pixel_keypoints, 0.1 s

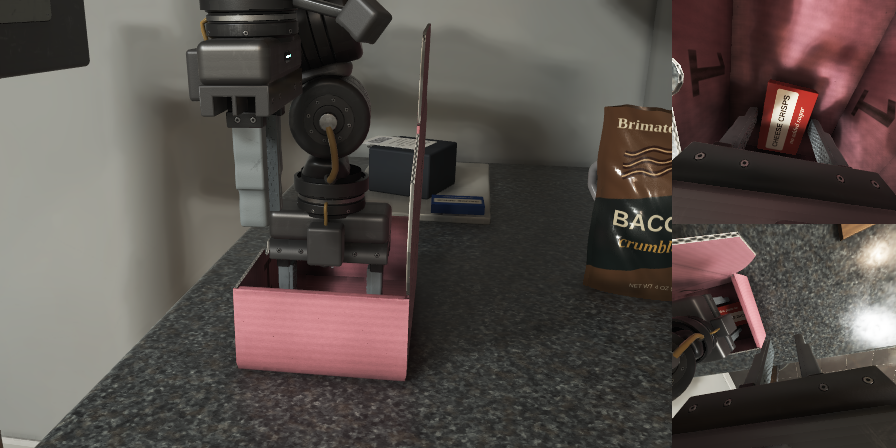R -55 -16 536, 2 95 30, -15 30 -94, 30. L -4 98 709, 0 95 31, 99 4 -13, 70. Base. Camera 333, 0 -95 -31

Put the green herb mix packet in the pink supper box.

R417221500 L494454494
